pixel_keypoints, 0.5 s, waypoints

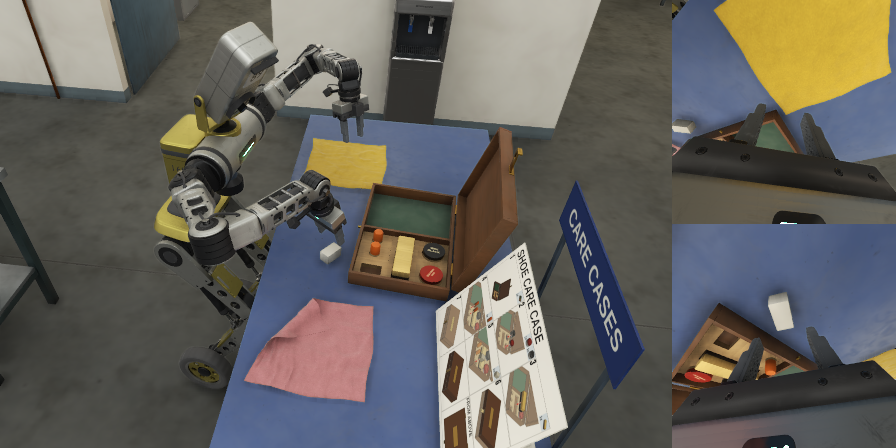R -13 28 1395, 18 58 80, -71 -48 51, 61. L 55 -282 1639, 10 84 54, 76 -41 50, 50. Base. Camera 1037, 3 -75 -66

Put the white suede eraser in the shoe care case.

R486498531504547529484525528 B500500500
